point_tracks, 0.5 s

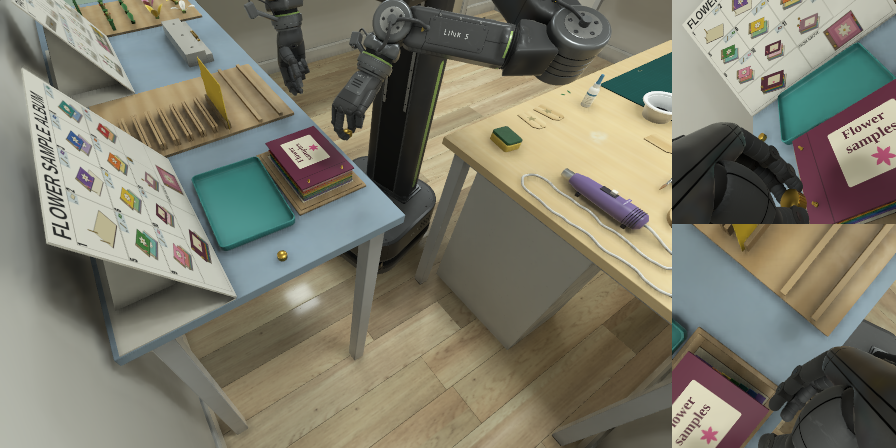R -84 -306 814, 38 93 -2, -27 13 95, 18, tips 13 24 105, 20 55 105, 5 55 105, -8 34 56, -18 33 50. L 22 -186 732, -1 64 77, 69 -56 47, 10, tips 13 -26 105, 20 -48 105, 5 -48 106, -9 -36 47, -18 -35 43. Base. Camera 1368, 1 -64 -77
0: (277.0, 35.8, 0.817)
1: (298.6, 80.9, 0.796)
2: (295.6, 89.3, 0.832)
3: (0.013, 0.024, 0.105)
4: (0.020, 0.055, 0.105)
5: (0.005, 0.055, 0.105)
6: (-0.008, 0.034, 0.056)
7: (-0.018, 0.033, 0.050)
10: (348.1, 72.7, 0.639)
11: (351.1, 126.7, 0.739)
12: (341.0, 133.2, 0.725)
13: (0.013, -0.026, 0.105)
14: (0.020, -0.048, 0.105)
15: (0.005, -0.048, 0.106)
16: (-0.009, -0.036, 0.047)
17: (-0.018, -0.035, 0.043)
base: (0.000, 0.000, 0.000)

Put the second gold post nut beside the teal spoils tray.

0: (277.2, 35.4, 0.817)
1: (298.8, 80.5, 0.796)
2: (295.9, 88.9, 0.833)
7: (-0.018, 0.033, 0.049)
10: (348.4, 72.0, 0.639)
11: (349.7, 127.2, 0.736)
12: (342.9, 131.6, 0.727)
13: (0.014, -0.040, 0.101)
14: (0.019, -0.042, 0.102)
15: (0.005, -0.041, 0.102)
16: (-0.009, -0.035, 0.047)
base: (0.033, 0.012, -0.049)
